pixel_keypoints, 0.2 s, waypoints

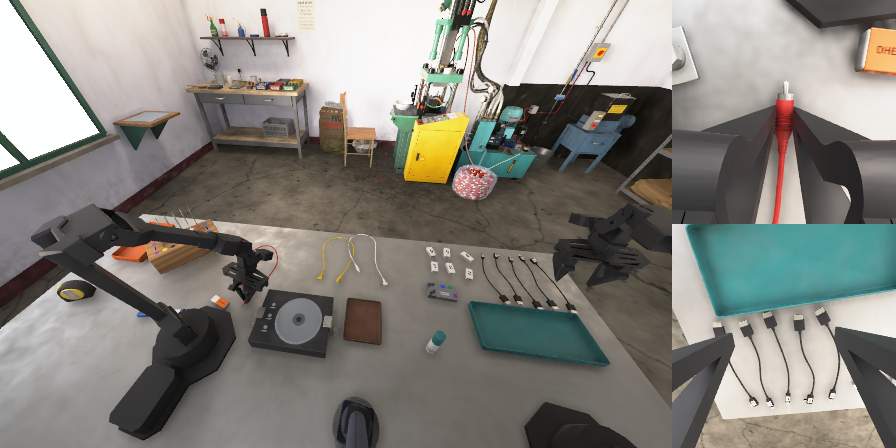R 599 138 565, 4 77 64, -97 -13 21, 66. L -289 241 728, -10 89 45, -90 -27 33, 10. Camera 676, 0 -75 -66

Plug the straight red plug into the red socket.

R770530500755585500715575500 L408565500408607497413611502
